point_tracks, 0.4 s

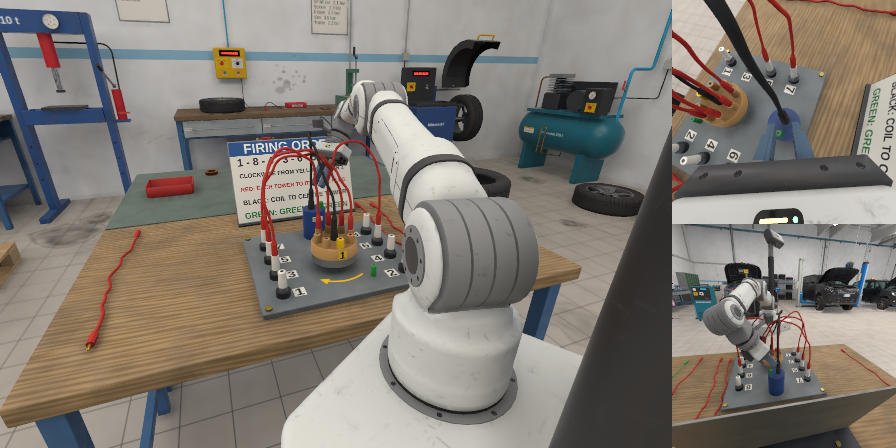R -50 -121 1011, -39 92 -10, -71 -23 67, 22. Base. Camera 475, 0 -91 -40
0: (333.6, 145.0, 1.023)
1: (322.7, 182.8, 0.997)
2: (313.0, 180.7, 1.026)
base: (0.000, 0.000, 0.000)

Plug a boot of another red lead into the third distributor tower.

0: (341.4, 145.2, 1.039)
1: (330.7, 183.1, 1.020)
2: (324.0, 181.9, 1.056)
base: (0.000, 0.000, -0.001)
